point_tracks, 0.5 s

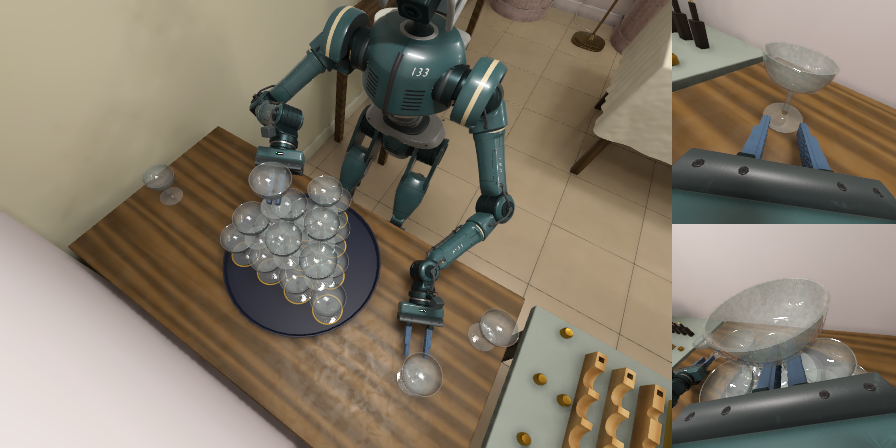R -147 -58 791, -14 98 -17, -99 -13 4, 9. L 207 330 858, -15 98 -17, -99 -14 4, 38. Base. Camera 937, 3 -51 -86
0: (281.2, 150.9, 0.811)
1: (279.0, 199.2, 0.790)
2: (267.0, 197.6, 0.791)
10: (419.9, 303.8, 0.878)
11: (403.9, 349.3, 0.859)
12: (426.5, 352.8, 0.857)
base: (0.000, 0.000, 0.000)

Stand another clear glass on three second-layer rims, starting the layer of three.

0: (279.9, 162.8, 0.819)
1: (277.2, 210.8, 0.798)
2: (266.3, 209.4, 0.799)
10: (418.5, 329.6, 0.849)
11: (401.8, 377.3, 0.830)
12: (425.2, 381.0, 0.828)
